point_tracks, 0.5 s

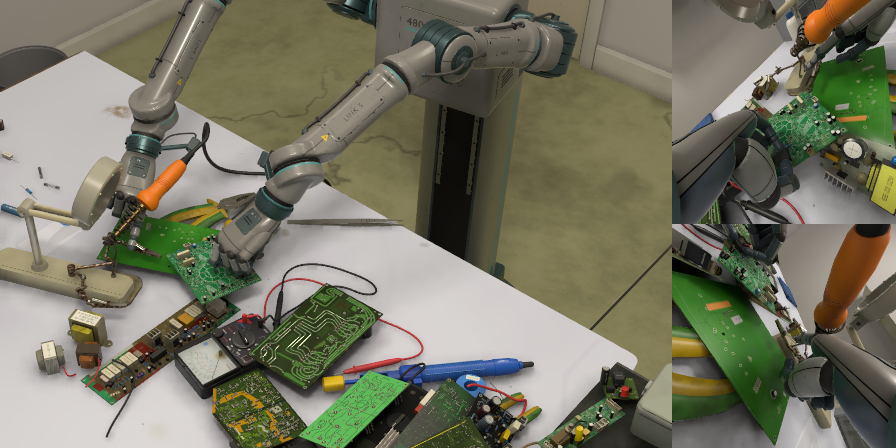R -368 9 1952, -31 84 45, 3 48 -88, 0, tips 23 72 100, 25 132 101, 5 29 75, -8 26 69, -18 29 64. L -164 74 1857, -2 70 71, 84 -37 39, 0, tips 18 -33 105, 19 -61 105, 7 -33 70, -8 -28 64, -17 -31 57. Camera 2033, 1 -76 -65
0: (144.6, 170.2, 1.899)
1: (129.8, 225.3, 1.961)
2: (128.3, 230.7, 1.944)
3: (0.023, 0.072, 0.100)
4: (0.025, 0.132, 0.101)
5: (0.005, 0.029, 0.075)
6: (-0.008, 0.026, 0.069)
7: (-0.018, 0.029, 0.064)
10: (235.5, 216.9, 1.772)
11: (243.6, 264.3, 1.861)
12: (233.2, 268.8, 1.854)
13: (0.018, -0.033, 0.105)
14: (0.019, -0.061, 0.105)
15: (0.007, -0.033, 0.070)
16: (-0.008, -0.028, 0.064)
17: (-0.017, -0.031, 0.057)

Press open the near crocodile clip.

0: (145.1, 182.6, 1.916)
1: (130.3, 236.8, 1.978)
2: (128.8, 242.3, 1.961)
3: (0.023, 0.072, 0.099)
4: (0.027, 0.129, 0.103)
5: (0.006, 0.028, 0.075)
7: (-0.017, 0.029, 0.064)
10: (232.9, 216.2, 1.772)
11: (241.1, 264.1, 1.861)
12: (230.7, 268.5, 1.853)
13: (0.018, -0.038, 0.101)
14: (0.020, -0.052, 0.100)
16: (-0.008, -0.028, 0.063)
17: (-0.016, -0.031, 0.058)
